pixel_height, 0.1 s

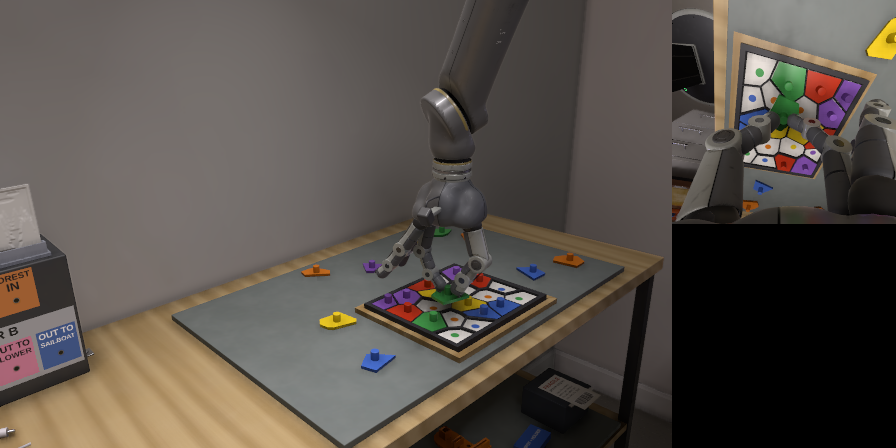R 170 401 864, -1 100 0, -79 0 61, 9, tips 0 -18 176, 30 111 168, 0 14 179, -30 110 168. Base. Camera 487, -1 32 95, 100 4 0

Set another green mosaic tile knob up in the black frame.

R477273086501489500491t500504499i500506495m500493498r500501499 B500500500
